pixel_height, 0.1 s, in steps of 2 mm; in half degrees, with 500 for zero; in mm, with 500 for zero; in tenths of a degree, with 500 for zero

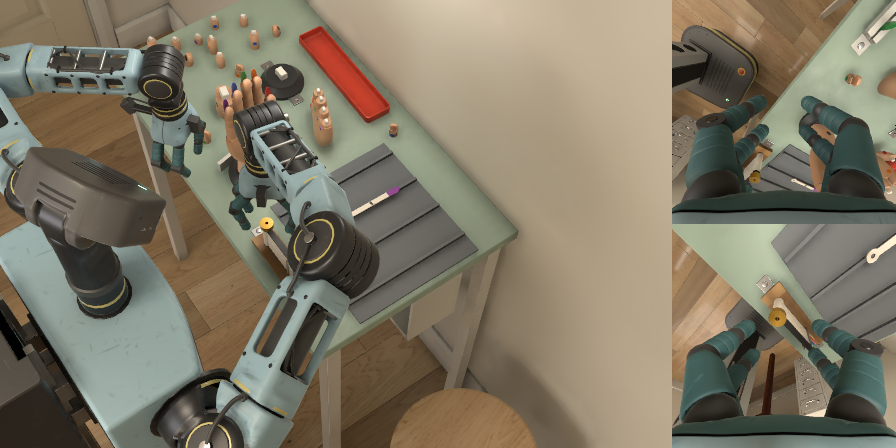R -120 1328 848, 0 100 -9, 100 0 -9, 58, tips 19 -37 131, 19 37 131, -19 37 131, -19 -37 131. L -279 1332 977, 0 100 0, 32 0 95, 35, tips 19 25 131, 19 -26 131, -19 -26 131, -19 26 131. Base. Camera 2227, 0 85 53, 100 1 0

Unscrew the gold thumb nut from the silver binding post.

R265216447500506500501t500500500i500500500m500500500r500500500 L181156448500500500501t500500500i500500500m500500500r500500500 B500500500
